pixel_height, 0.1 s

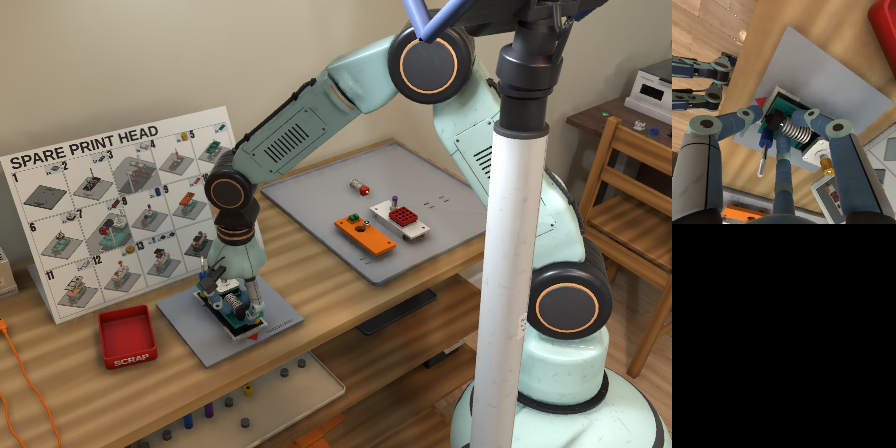R -123 764 835, 0 100 0, -62 0 78, 33, tips 0 -35 146, 17 9 148, -17 9 148. Base. Camera 826, 3 57 82, 100 -6 0

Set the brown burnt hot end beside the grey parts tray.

R238302068500500500485t500500500i492499497m508499497 B500500500
